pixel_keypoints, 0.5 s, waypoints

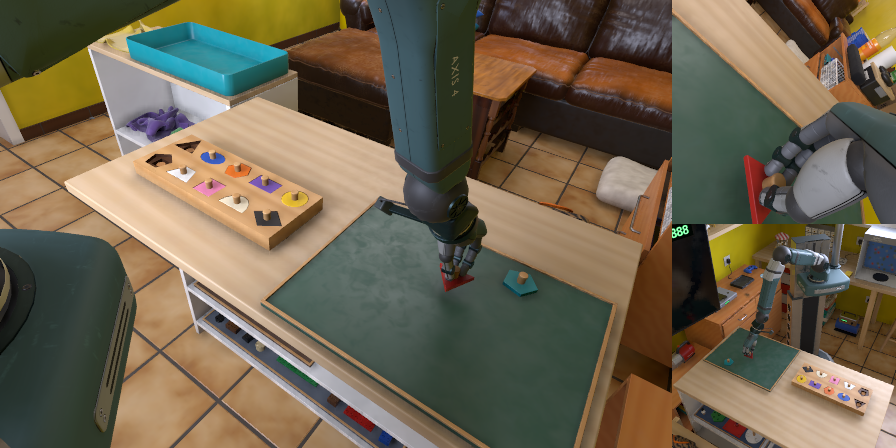R 197 75 702, 3 81 58, 72 -42 55, 8, tips 16 35 124, 24 58 125, 6 58 125. Base. Camera 559, 5 -77 -64

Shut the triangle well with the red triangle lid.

R573415532565511533571503529t499505499i499498500m500498499 B500500500
